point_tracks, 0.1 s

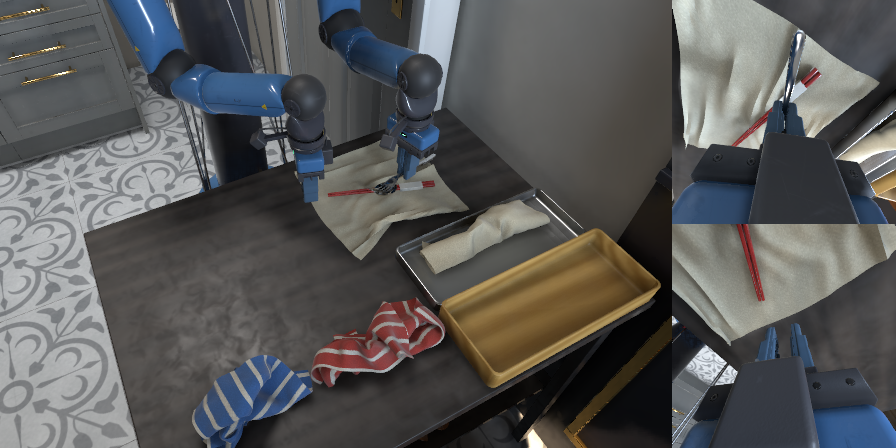R -52 -66 1035, 0 65 76, 17 75 -64, 20. L 146 -112 1070, 0 65 76, 67 56 -49, 7. Base. Camera 790, -1 -65 -76
0: (305.9, 143.7, 0.944)
1: (307.4, 182.8, 1.048)
2: (310.2, 196.9, 1.022)
10: (412.3, 122.5, 0.979)
11: (410.5, 172.3, 1.064)
12: (401.0, 165.6, 1.077)
base: (0.000, 0.000, 0.000)

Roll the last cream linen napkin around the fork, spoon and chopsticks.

0: (318.6, 141.0, 0.959)
1: (318.9, 179.9, 1.062)
2: (321.7, 193.7, 1.037)
10: (426.0, 122.8, 0.976)
11: (422.2, 172.7, 1.061)
12: (414.3, 166.0, 1.074)
